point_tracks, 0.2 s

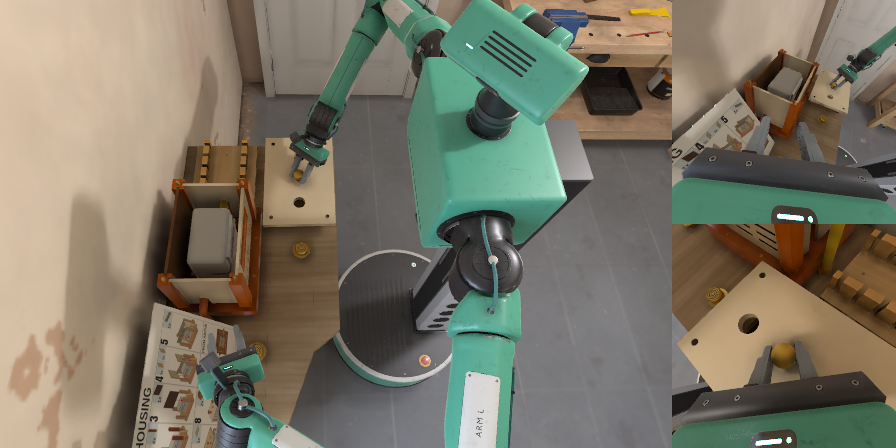R -118 -148 1410, -40 78 49, -79 -56 25, 31. L -222 225 900, -32 -48 82, 94 -29 19, 40. Base. Camera 1283, 5 -44 -90
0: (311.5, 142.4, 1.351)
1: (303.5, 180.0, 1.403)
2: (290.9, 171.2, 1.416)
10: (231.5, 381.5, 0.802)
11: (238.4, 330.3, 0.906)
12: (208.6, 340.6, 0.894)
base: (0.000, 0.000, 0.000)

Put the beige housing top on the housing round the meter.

0: (309.0, 134.2, 1.299)
1: (298.7, 171.2, 1.356)
2: (293.4, 168.0, 1.361)
10: (231.6, 381.8, 0.802)
11: (238.6, 330.6, 0.906)
12: (208.8, 340.8, 0.894)
